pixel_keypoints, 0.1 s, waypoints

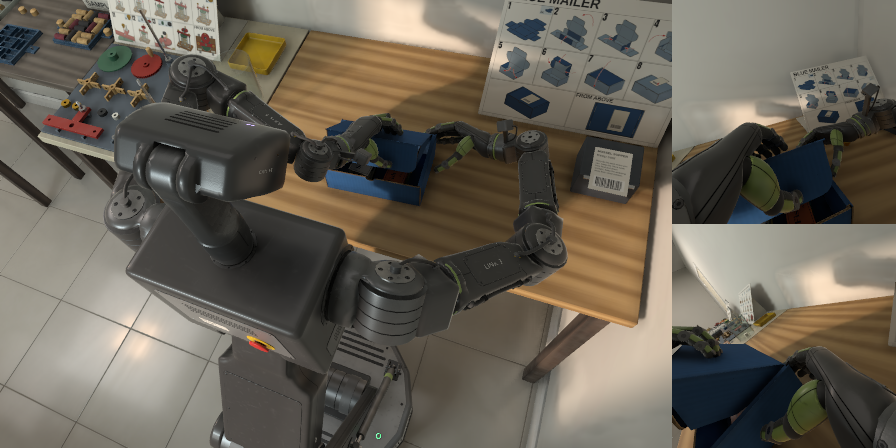R 233 -173 1127, -83 41 38, -19 -84 50, 86, tips 15 -3 124, 21 98 125, 4 98 126, -12 98 121, -28 98 106. L 124 -170 1040, 67 25 70, -26 96 -10, 61, tips 15 -9 124, 21 -84 126, 4 -85 125, -13 -86 122, -27 -87 109. Base. Camera 1866, -14 -48 -87

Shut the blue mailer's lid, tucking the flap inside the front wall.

R642354499603419498589365501t500500500i500500500r500500500l500500501 L520353501551409501559362501t498497501i500500500m500501500r500503500l500500500 B500500500
